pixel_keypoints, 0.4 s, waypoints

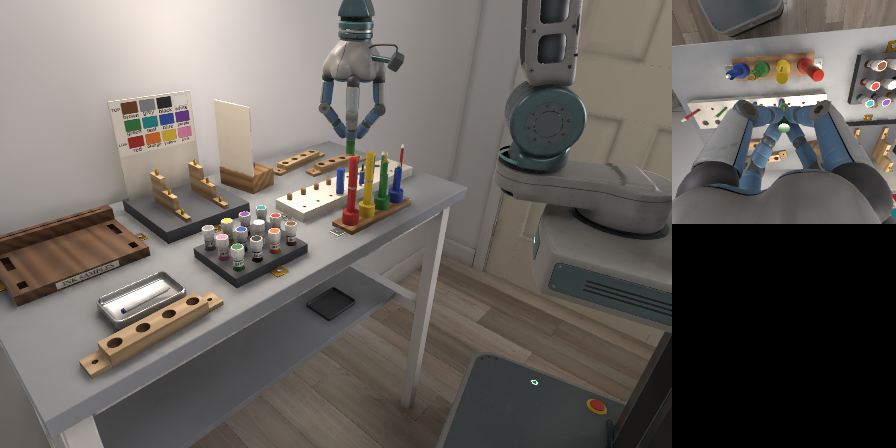R 29 -179 823, -2 88 48, -100 -4 3, 9, tips 0 -14 157, 14 0 157, 0 15 157, -15 0 157. Base. Camera 408, 4 -88 -48

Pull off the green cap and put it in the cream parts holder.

R494315541497408539487407537t500523486i466500474m500467476r535500474 B500500500
